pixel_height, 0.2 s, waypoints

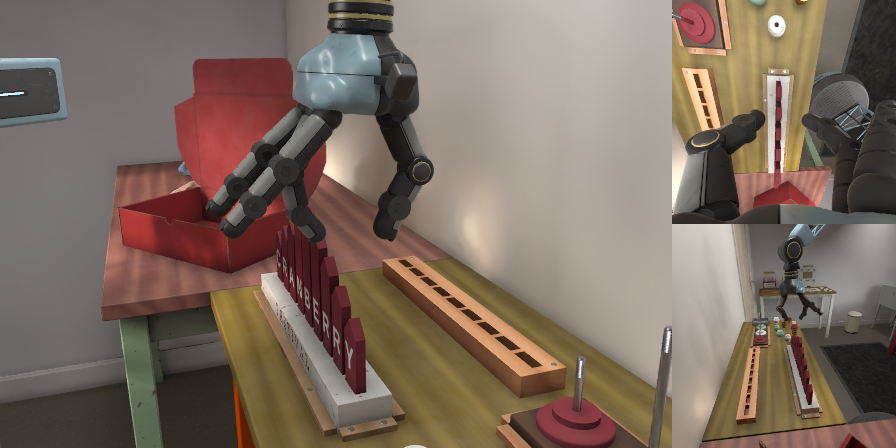R 10 168 586, -7 100 -3, -95 -8 -31, 50, tips 0 -38 176, 30 120 162, 0 35 178, -30 124 157. Base. Camera 385, -1 28 96, 100 3 0

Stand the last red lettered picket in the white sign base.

R349186251500500501500t500500500i500504496m500500500r500499501 B500500500
